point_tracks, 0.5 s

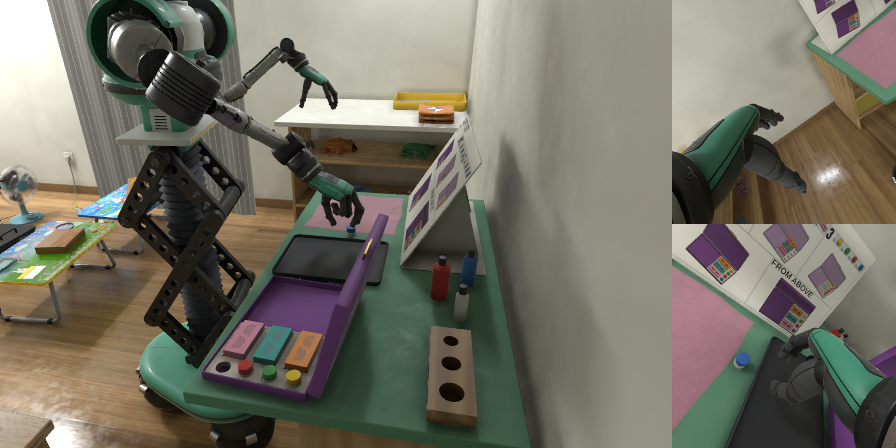R 18 -8 1111, 12 89 43, 96 0 -27, 35, tips 15 22 124, 24 72 125, 7 72 125, -10 40 66, -21 39 59. L -67 -424 1606, 1 89 45, -97 -9 22, 96, tips 15 12 123, 21 -106 124, 4 -106 125, -13 -107 122, -28 -104 102. Base. Camera 1358, -2 -90 -45
0: (336.4, 174.1, 1.059)
1: (331.4, 219.8, 1.119)
2: (353.1, 219.7, 1.104)
3: (0.015, 0.022, 0.124)
4: (0.024, 0.072, 0.125)
5: (0.007, 0.072, 0.125)
6: (-0.010, 0.040, 0.066)
7: (-0.021, 0.039, 0.059)
10: (315.2, 69.2, 1.551)
11: (300.9, 103.7, 1.619)
12: (332.1, 104.9, 1.593)
13: (0.015, 0.012, 0.123)
14: (0.021, -0.106, 0.124)
15: (0.004, -0.106, 0.125)
16: (-0.013, -0.107, 0.122)
17: (-0.028, -0.104, 0.102)
base: (0.000, 0.000, 0.000)

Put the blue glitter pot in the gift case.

0: (344.3, 173.4, 1.118)
1: (339.2, 216.9, 1.177)
2: (359.9, 216.7, 1.162)
3: (0.015, 0.021, 0.124)
5: (0.007, 0.071, 0.125)
6: (-0.010, 0.040, 0.065)
10: (315.1, 69.1, 1.552)
11: (300.8, 103.7, 1.619)
12: (332.0, 104.8, 1.593)
